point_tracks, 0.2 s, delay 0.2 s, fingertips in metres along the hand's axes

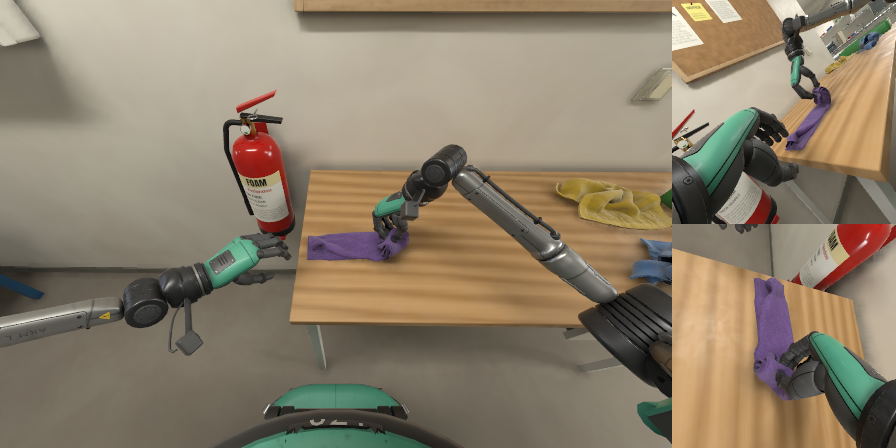R 138 34 546, 24 75 61, -78 -23 59, 4, tips 15 42 122, 21 61 125, 4 62 124, -13 58 121, -27 59 109. L -130 91 493, 47 23 85, -61 79 12, 44, tips 15 -18 124, 21 -77 125, 4 -76 125, -12 -77 121, -27 -78 109. Base. Head 0 43. Camera 1316, 0 -66 -75
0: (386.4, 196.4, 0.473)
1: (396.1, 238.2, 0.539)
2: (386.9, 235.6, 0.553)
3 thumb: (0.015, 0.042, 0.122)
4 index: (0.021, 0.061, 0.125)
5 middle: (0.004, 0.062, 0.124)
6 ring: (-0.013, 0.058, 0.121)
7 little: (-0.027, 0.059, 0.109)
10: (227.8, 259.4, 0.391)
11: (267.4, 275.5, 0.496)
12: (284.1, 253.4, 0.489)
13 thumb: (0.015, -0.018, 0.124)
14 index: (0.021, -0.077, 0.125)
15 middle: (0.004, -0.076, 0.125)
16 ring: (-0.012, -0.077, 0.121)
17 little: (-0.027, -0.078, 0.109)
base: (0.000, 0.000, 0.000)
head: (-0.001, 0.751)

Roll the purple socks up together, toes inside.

0: (376.3, 195.5, 0.484)
1: (391.8, 236.5, 0.544)
2: (384.2, 235.4, 0.556)
3 thumb: (0.016, 0.052, 0.118)
4 index: (0.021, 0.053, 0.122)
5 middle: (0.004, 0.060, 0.123)
6 ring: (-0.013, 0.059, 0.121)
10: (227.9, 259.4, 0.390)
11: (267.4, 275.7, 0.496)
12: (284.2, 253.3, 0.489)
13 thumb: (0.015, -0.017, 0.125)
